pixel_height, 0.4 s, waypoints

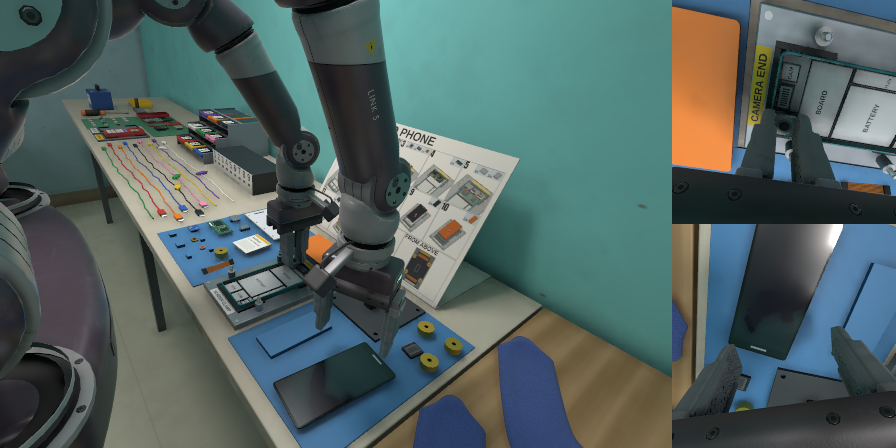R 52 358 379, 0 100 0, -89 0 45, 86. L -54 390 608, 0 100 0, -78 0 -63, 19. Base. Camera 421, 3 46 89, 100 -8 0

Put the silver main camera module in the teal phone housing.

R353329063 L293256031501500499513 B500500500
